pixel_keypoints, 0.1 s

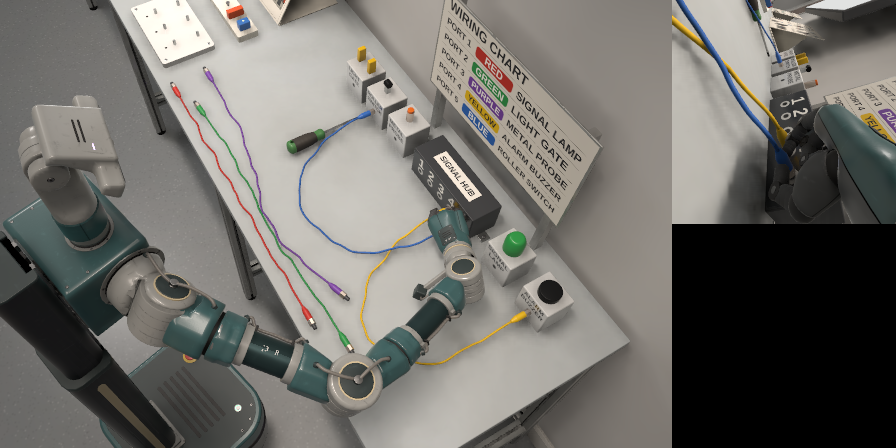R 253 6 1479, 34 -10 94, -50 -86 9, 3, tips 18 34 106, 19 58 108, 7 45 63, -10 43 56, -22 42 51. Base. Camera 1300, 0 -52 -86

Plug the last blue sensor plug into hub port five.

R602511500614506501611497500t501509496i501491495m500500500r500500500l500500500 B500500500
